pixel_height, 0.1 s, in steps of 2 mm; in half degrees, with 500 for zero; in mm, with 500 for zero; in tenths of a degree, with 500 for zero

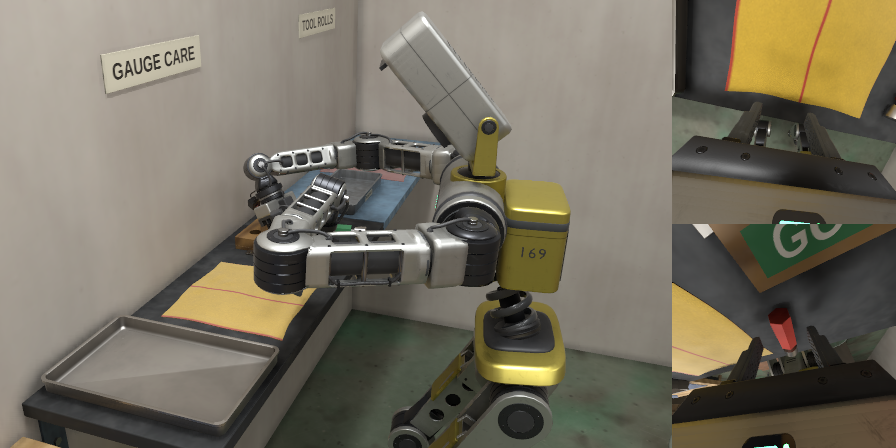R -97 649 1411, 43 86 -26, 52 0 86, 62. L -60 615 1151, -23 97 8, 31 0 95, 60. Base. Camera 1553, 0 39 92, 100 -1 0

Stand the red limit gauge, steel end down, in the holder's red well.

R294251441500500500500 L303281469 B500500500
